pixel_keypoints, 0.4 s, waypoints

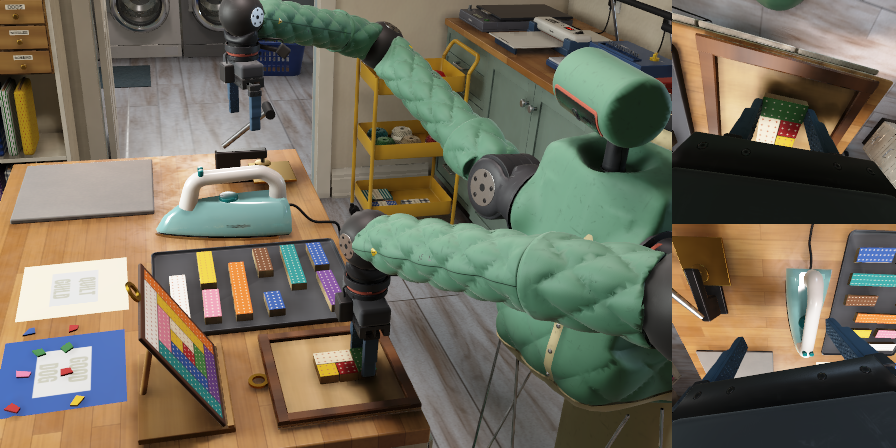R -191 -226 1592, -3 89 46, 46 42 -78, 110. L 42 207 1206, -3 89 46, 23 46 -86, 58. Camera 1669, 3 -89 -46

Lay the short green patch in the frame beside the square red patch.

R406252500 L530599501533722495518669506
